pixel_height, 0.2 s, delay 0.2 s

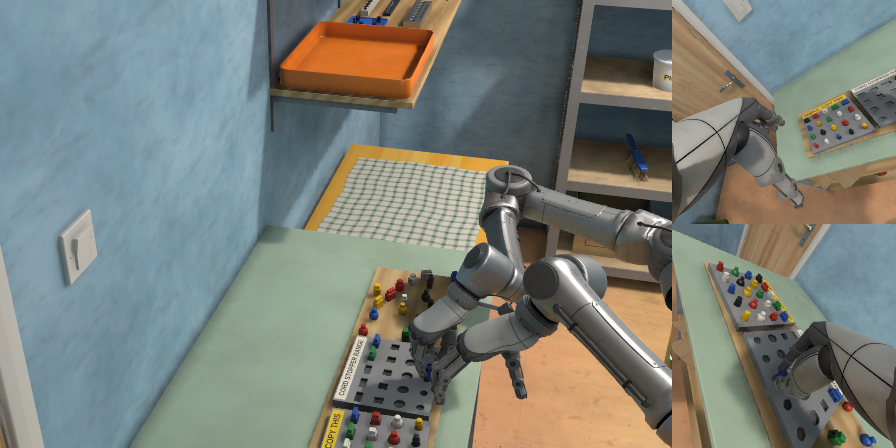R 189 1113 1352, -6 100 -3, -91 -7 -41, 0, tips 17 39 134, 18 64 135, 7 48 69, -11 46 60. L 224 886 1034, 0 100 0, 100 0 -2, 104, tips 9 10 133, 25 -112 135, 6 -113 135, -11 -113 131. Base. Camera 1164, 0 50 86, 100 -1 0

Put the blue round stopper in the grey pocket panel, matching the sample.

R428372042500500501499t501510497i501491497m500500500r500500500 L479386278 B500500500
